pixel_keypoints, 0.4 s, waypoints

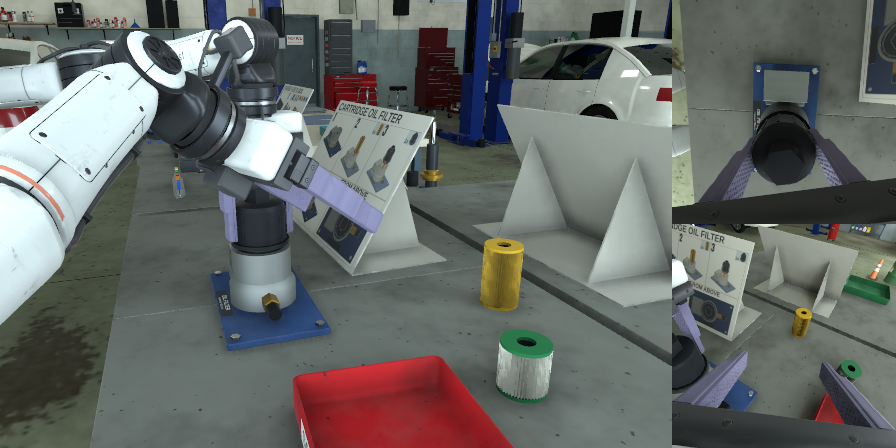R -3 -18 605, 61 38 69, 67 21 -71, 109. L -113 5 774, 1 95 30, 87 -15 46, 75. Camera 361, -1 -95 -30

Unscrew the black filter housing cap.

R422402500 L418383500430490524416517476
